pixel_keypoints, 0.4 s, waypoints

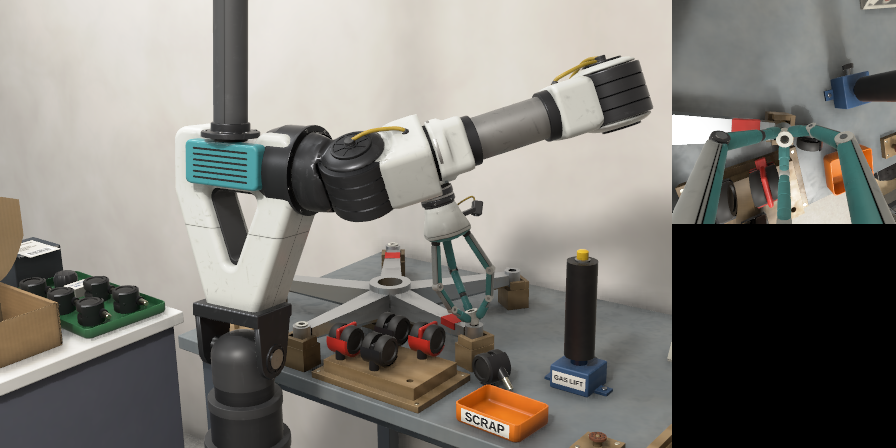R 239 158 1701, 30 95 14, 10 11 -99, 11, tips 0 -11 199, 11 6 199, -10 6 199. Base. Camera 727, -4 -96 -28

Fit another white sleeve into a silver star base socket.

R621539498632634498635638504t500510497i487491495m512493495 B500500500
